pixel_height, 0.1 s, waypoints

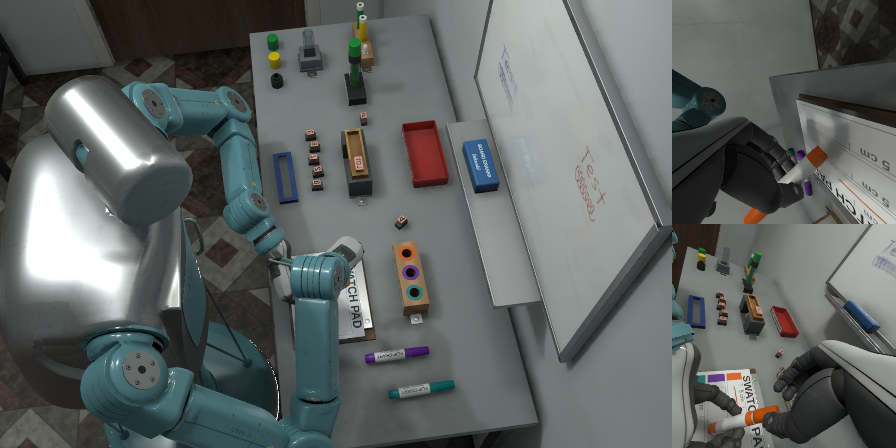R -32 1149 571, -14 99 7, 61 3 79, 26, tips 15 26 124, 22 67 126, 5 67 125. L -61 1250 576, 84 54 -7, 12 -7 99, 13, tips 15 -31 125, 21 -60 125, 4 -59 125. Base. Camera 1326, -3 86 51, 100 3 0

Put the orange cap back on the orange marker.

R336271177501500499499t500501500i500500500m500500500 L325291077500500482487t501483495i499509497m500508497
